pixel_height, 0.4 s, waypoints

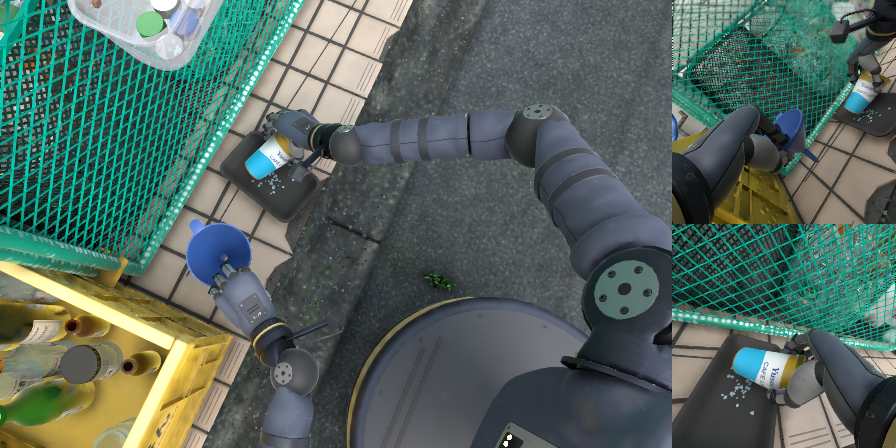R -117 990 358, -34 94 -8, -63 -16 76, 59, tips 16 10 125, 21 83 125, 4 84 125, -13 82 122, -27 82 109. L -174 876 79, -41 83 38, 42 54 -73, 1, tips 15 -35 125, 20 -51 126, 4 -51 124, -13 -49 122, -28 -51 109. Camera 1058, 0 98 19, 100 0 0

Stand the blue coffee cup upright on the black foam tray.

R279146072500502500484t499511499i500494500m500492499r500498500l500497500 L237274182500500500499t500485495i500502499m500500500r500503499l500500500
